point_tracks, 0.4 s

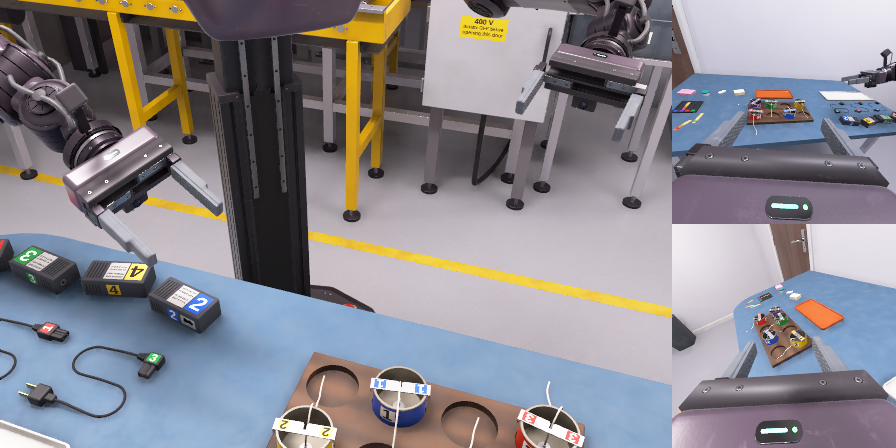R -165 4 651, 74 61 -27, -66 58 -48, 80. L 292 -135 766, -53 65 -54, -84 -35 41, 110. Camera 597, -1 -80 -60
0: (106.8, 160.4, 0.684)
1: (214.7, 199.9, 0.675)
2: (140.9, 255.4, 0.627)
10: (597.9, 65.1, 0.831)
11: (518.5, 101.0, 0.793)
12: (622.8, 129.6, 0.739)

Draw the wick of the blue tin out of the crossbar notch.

0: (159.1, 176.0, 0.668)
1: (253.7, 235.9, 0.652)
2: (203.3, 277.3, 0.637)
10: (597.8, 65.2, 0.831)
11: (518.4, 101.1, 0.793)
12: (622.7, 129.6, 0.739)
